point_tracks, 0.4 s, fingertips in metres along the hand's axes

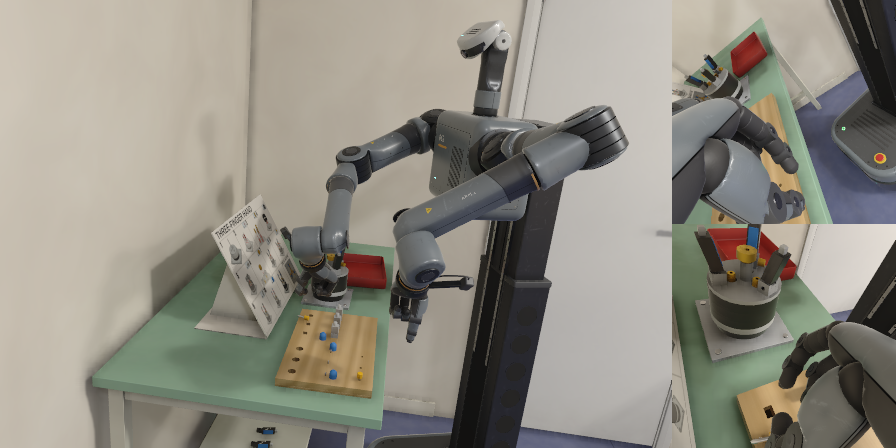R -70 184 1418, -38 79 48, 77 -1 63, 11, tips 17 27 107, 26 66 109, 6 44 75, -13 40 67. L 149 217 1092, -7 95 29, 1 29 -96, 6, tips 17 -30 124, 25 -62 125, 6 -44 75, -13 -40 67. Base. Camera 679, 8 -95 -29
0: (325.6, 258.2, 1.361)
1: (303.8, 293.3, 1.408)
2: (313.2, 292.2, 1.428)
3 thumb: (0.017, 0.027, 0.107)
4 index: (0.026, 0.066, 0.109)
5 middle: (0.006, 0.044, 0.075)
6 ring: (-0.013, 0.040, 0.067)
10: (415.4, 275.0, 1.058)
11: (409.4, 332.8, 1.080)
12: (407.6, 326.7, 1.105)
13 thumb: (0.017, -0.030, 0.124)
14 index: (0.025, -0.062, 0.125)
15 middle: (0.006, -0.044, 0.075)
16 ring: (-0.013, -0.040, 0.067)
base: (0.000, 0.000, 0.000)

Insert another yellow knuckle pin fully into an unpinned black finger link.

0: (325.0, 268.7, 1.370)
1: (302.5, 305.9, 1.403)
2: (309.6, 303.3, 1.429)
3 thumb: (0.017, 0.028, 0.108)
4 index: (0.026, 0.066, 0.108)
5 middle: (0.006, 0.044, 0.074)
10: (415.3, 275.0, 1.058)
11: (409.3, 332.8, 1.080)
12: (407.5, 326.7, 1.105)
13 thumb: (0.016, -0.030, 0.124)
16 ring: (-0.013, -0.040, 0.066)
